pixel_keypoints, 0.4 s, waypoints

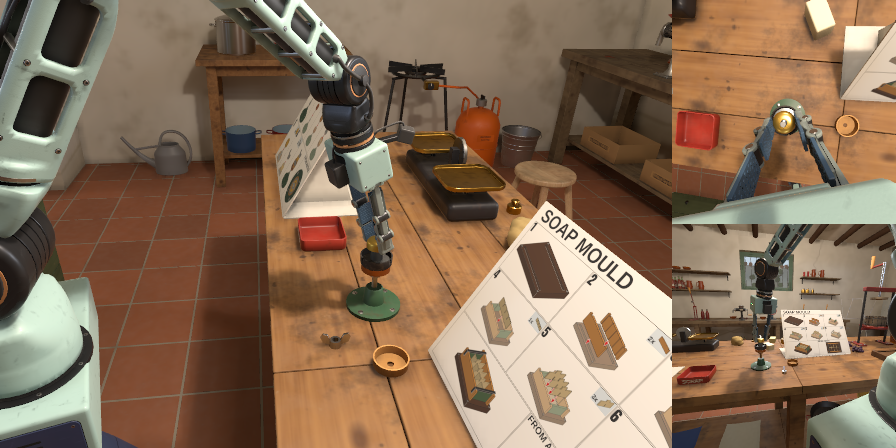R 69 19 872, 23 78 58, 49 42 -76, 37. Camera 577, 3 -88 -47

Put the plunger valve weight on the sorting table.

R524394478535482464541490496
